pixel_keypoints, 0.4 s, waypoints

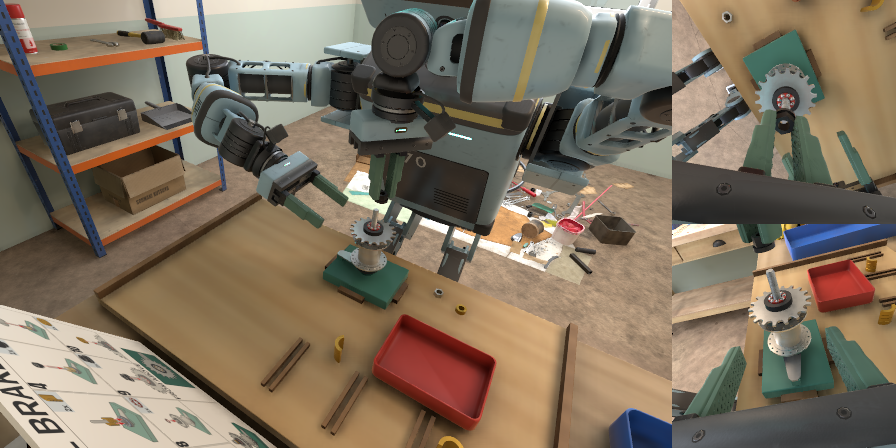R -12 -27 639, 78 60 -16, -51 48 -72, 74. L 73 -54 561, -6 80 59, -95 14 -28, 16. Base. Camera 495, 6 -81 -59

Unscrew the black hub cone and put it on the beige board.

R469461503532503503508542503 L586373483565482492578481479 B500500500
